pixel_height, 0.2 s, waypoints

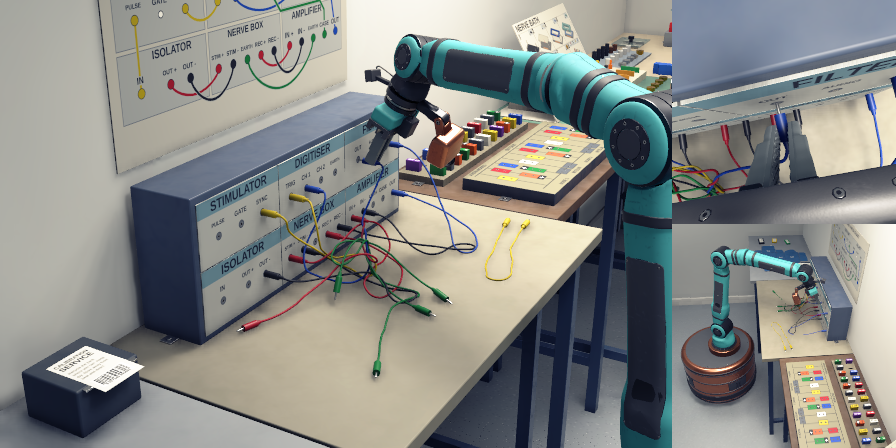R 65 576 1745, -38 89 23, 52 0 85, 10. Camera 760, -1 38 93, 100 2 0

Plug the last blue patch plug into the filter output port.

R368154184500500501490
